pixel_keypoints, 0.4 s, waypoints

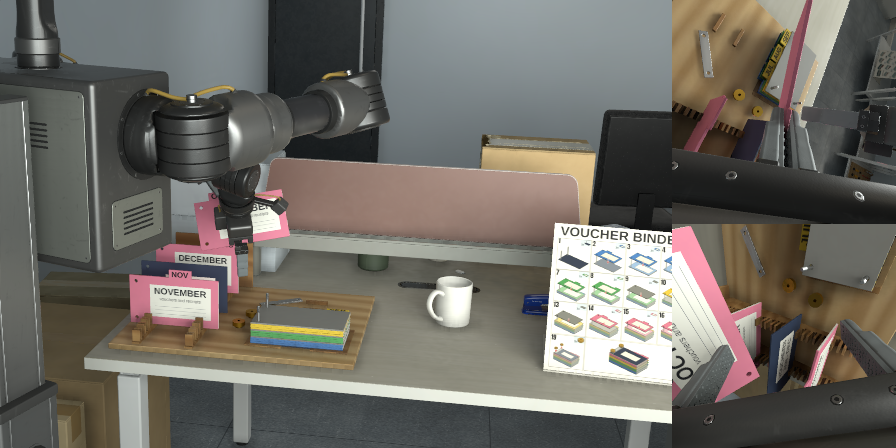R -198 50 1835, -5 68 73, 19 72 -66, 110. L -239 -51 1931, 57 81 -14, 8 -23 -97, 3. Base. Camera 1489, 3 -96 -27

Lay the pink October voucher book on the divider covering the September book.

R392466487383473489400553504 L366424488402480483402486479 B500500500
